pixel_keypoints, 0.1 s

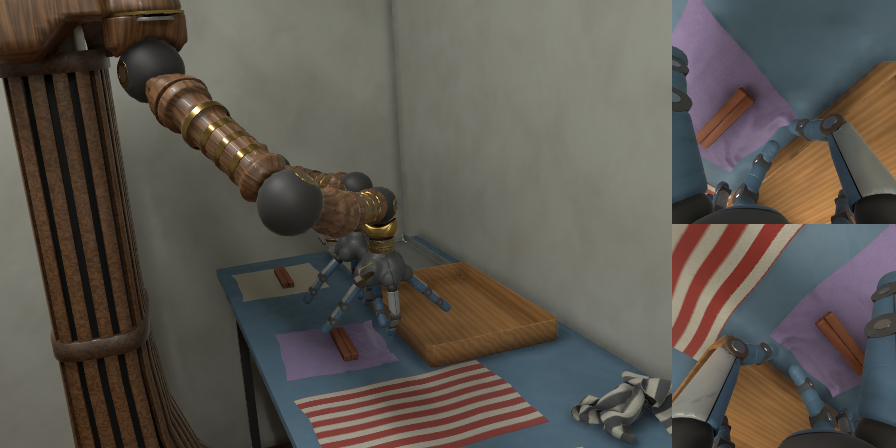R 117 230 1576, 8 96 26, -25 -23 94, 28, tips 0 -24 179, 145 0 159, 0 24 179, -146 0 157. L 71 184 1753, 8 96 26, -25 -24 94, 28, tips 0 24 179, 146 0 157, 0 -24 178, -144 0 160. Base. Camera 725, -8 -96 -26

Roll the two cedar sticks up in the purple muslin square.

R546578501554659499546645503t500499501i502500499m500500500r500500500 L524543501524604503530615499t500500501i500500500m500500500r497500497
